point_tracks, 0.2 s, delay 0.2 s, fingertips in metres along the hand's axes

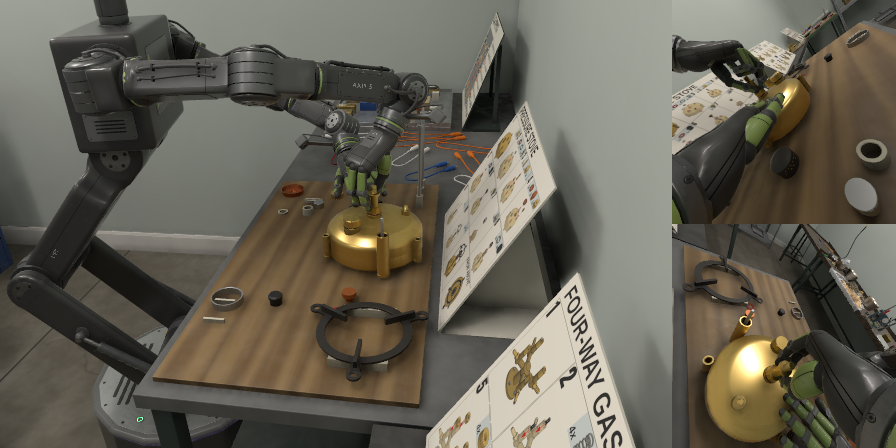R 69 -44 1121, 4 89 45, -80 30 -52, 3, tips 8 41 121, 25 62 125, 6 56 123, -10 43 56, -22 42 51. L 40 -28 1279, 12 99 10, -15 -8 99, 30, tips 55 -104 74, 27 -143 97, 4 -154 101, -18 -145 97, -40 -123 85. Base. Camera 601, -5 -88 -46
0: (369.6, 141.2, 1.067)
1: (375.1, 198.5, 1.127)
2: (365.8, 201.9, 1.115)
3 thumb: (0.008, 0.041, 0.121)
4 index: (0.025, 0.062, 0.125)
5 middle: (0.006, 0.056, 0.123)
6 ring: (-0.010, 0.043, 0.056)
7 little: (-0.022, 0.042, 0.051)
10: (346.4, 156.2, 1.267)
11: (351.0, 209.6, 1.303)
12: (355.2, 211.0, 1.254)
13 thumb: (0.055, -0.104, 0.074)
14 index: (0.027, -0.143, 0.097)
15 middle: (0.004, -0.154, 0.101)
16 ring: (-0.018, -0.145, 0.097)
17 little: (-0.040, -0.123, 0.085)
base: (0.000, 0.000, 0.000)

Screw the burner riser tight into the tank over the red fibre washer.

0: (371.4, 144.4, 1.063)
1: (384.1, 198.7, 1.133)
2: (361.7, 207.6, 1.104)
3 thumb: (0.016, 0.019, 0.124)
4 index: (0.024, 0.072, 0.125)
5 middle: (0.007, 0.072, 0.125)
6 ring: (-0.010, 0.040, 0.065)
7 little: (-0.021, 0.039, 0.058)
10: (347.1, 162.7, 1.269)
11: (350.8, 215.1, 1.308)
12: (353.7, 217.4, 1.273)
14 index: (0.027, -0.145, 0.093)
15 middle: (0.006, -0.124, 0.124)
16 ring: (-0.017, -0.145, 0.097)
